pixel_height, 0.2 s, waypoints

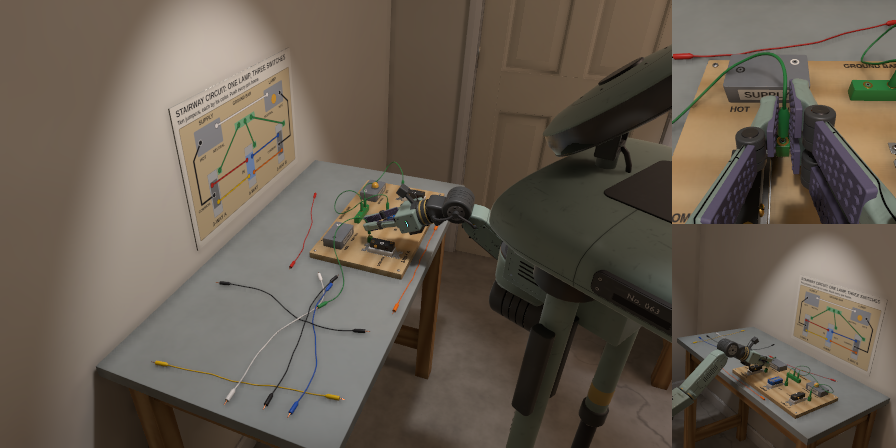R 75 747 1167, -82 44 36, 40 0 92, 7. Base. Camera 823, -1 54 84, 100 2 0

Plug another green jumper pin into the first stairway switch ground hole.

R372225072499500498493 B500500500
